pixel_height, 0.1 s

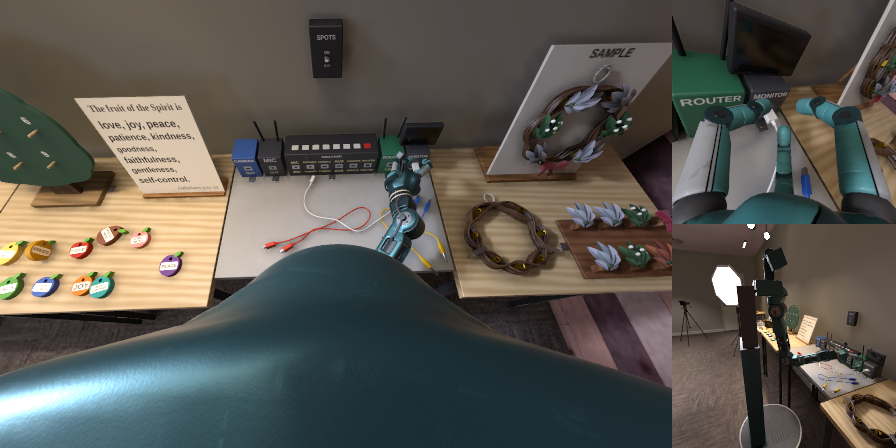R 253 573 478, 55 25 80, 80 10 -59, 35, tips 0 -26 153, 22 13 152, -23 13 153. Base. Head 1 64. Camera 687, 0 90 44, 100 0 0

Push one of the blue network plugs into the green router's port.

R423165119501506518501t500500500i500500500m499500500 B500500500
